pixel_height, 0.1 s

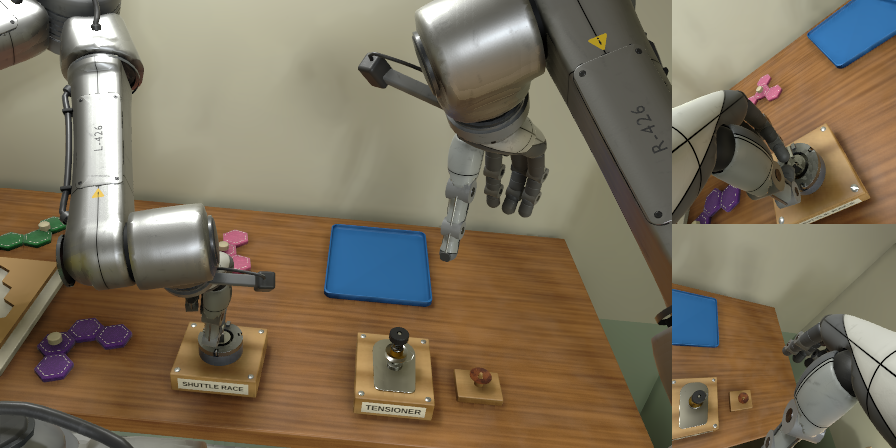R 163 337 542, 0 100 0, 64 0 77, 104, tips 9 -10 133, 25 112 135, 7 113 135, -11 113 131. L -114 565 611, 0 100 0, 2 0 -100, 0, tips 18 -40 122, 19 -61 124, 7 -47 80, -11 -43 71. Camera 639, 4 54 84, 100 -7 0

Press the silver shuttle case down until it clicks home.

R473219302500500500500 L215328074t501496500i500505500m500500499r500500500
